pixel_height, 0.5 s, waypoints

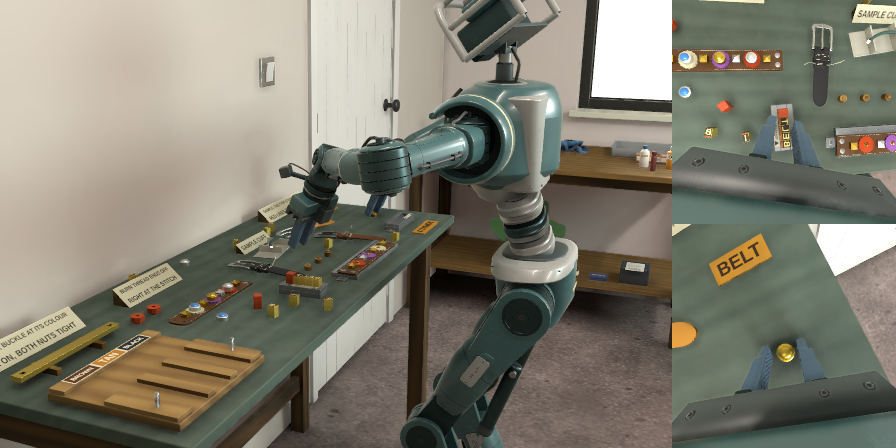R 113 615 2374, -34 91 23, 59 2 80, 35. L -81 508 1698, -34 90 27, 61 0 79, 23. Base. Camera 632, 0 27 96, 100 0 0

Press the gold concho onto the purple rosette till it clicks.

R372210015500500500467 L297239125
